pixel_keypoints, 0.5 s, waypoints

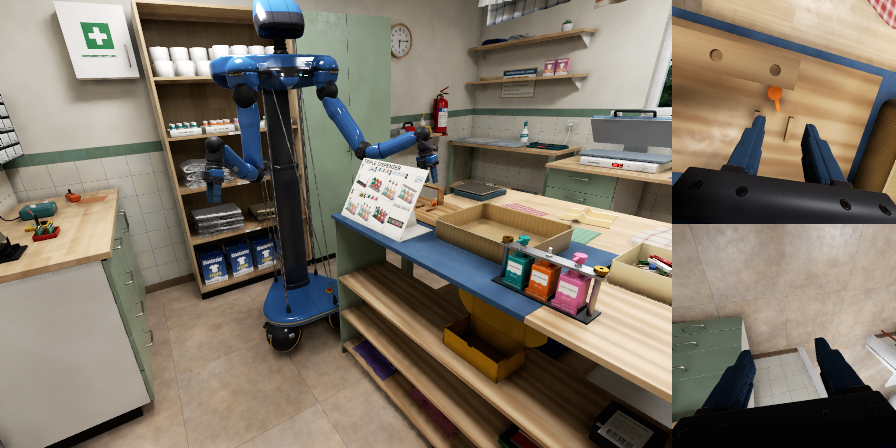R -507 -99 1358, -4 100 6, 63 8 -77, 69. L 463 -214 1599, 28 90 34, 53 15 -84, 43. Base. Camera 555, -5 -93 -36

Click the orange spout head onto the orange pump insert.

R378419500 L594435528600469537591465535 B500500500
